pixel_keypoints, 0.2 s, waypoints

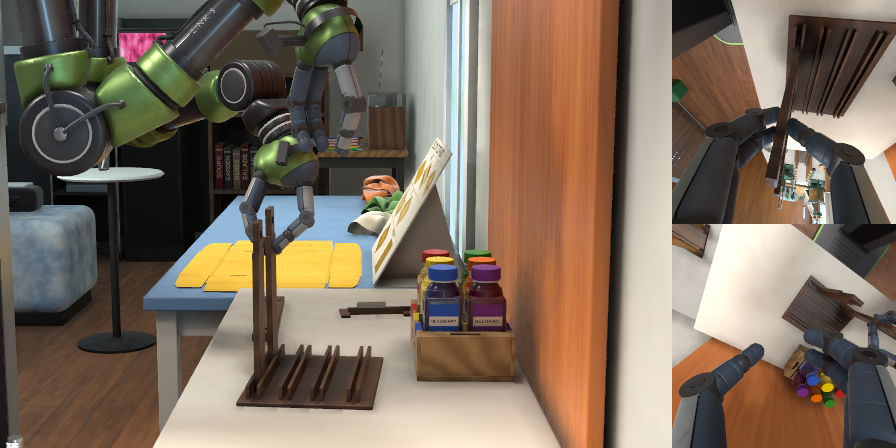R -9 -97 1236, 1 99 16, -55 -13 82, 41, tips 0 -30 145, 12 28 147, -12 29 146. L -87 25 1453, -16 95 -26, 98 13 -14, 1, tips 0 9 144, 12 -10 146, -12 -10 146. Base. Camera 425, 0 -99 -15

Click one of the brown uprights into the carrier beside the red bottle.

R490217500507377499476372502t500500500i500499500m500500500 L450365499444488499432486498t500473483i500523488m500523488 B500500500
